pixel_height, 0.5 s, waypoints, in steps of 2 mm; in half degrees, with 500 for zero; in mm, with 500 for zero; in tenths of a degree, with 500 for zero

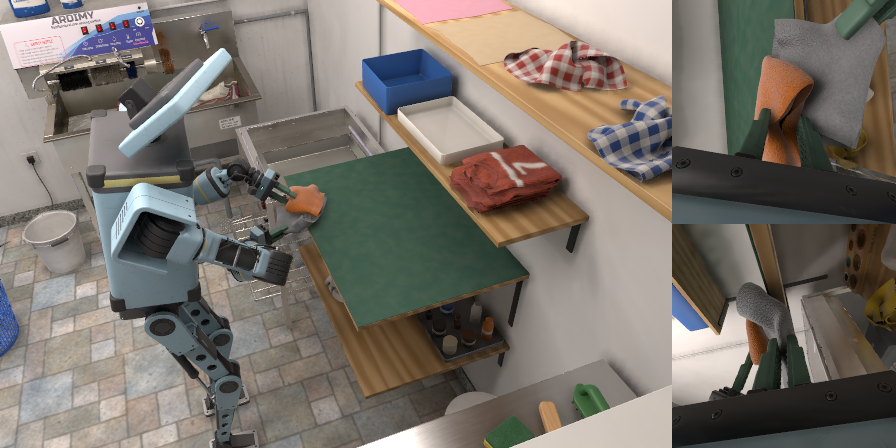R -242 1217 1454, 75 2 66, -1 100 -2, 8. L -221 1163 1559, 84 52 -18, -51 85 11, 32. Base. Camera 2092, -3 64 77, 100 5 0

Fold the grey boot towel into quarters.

R283229438500500500498 L288199462500500500490 B501500500
